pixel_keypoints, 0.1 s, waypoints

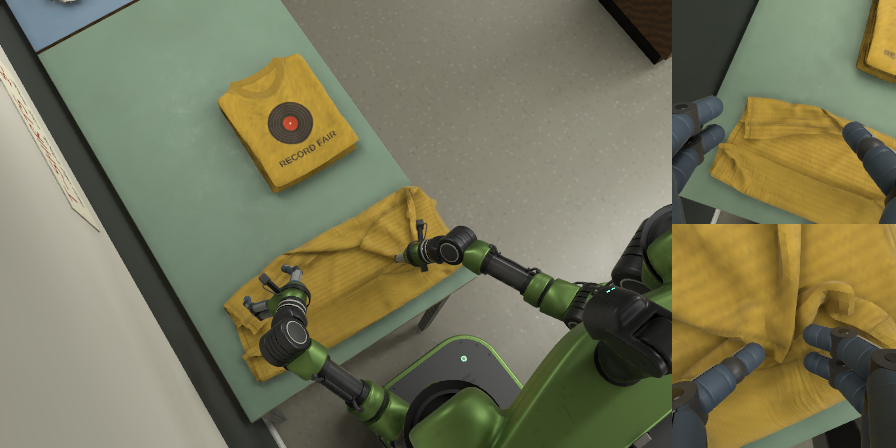R 212 88 1923, -1 13 99, 99 -13 3, 28, tips 0 -23 145, 12 22 146, -12 22 146. L -147 137 1596, -44 -17 88, 69 -69 21, 89, tips 0 54 146, 12 -52 147, -12 -52 147. Base. Camera 2715, -1 -29 -96

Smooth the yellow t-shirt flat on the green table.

R586540483573547484588544484t500499500i500500500m500500500 L453613500451564501414620500t500500500i500499500m500500500
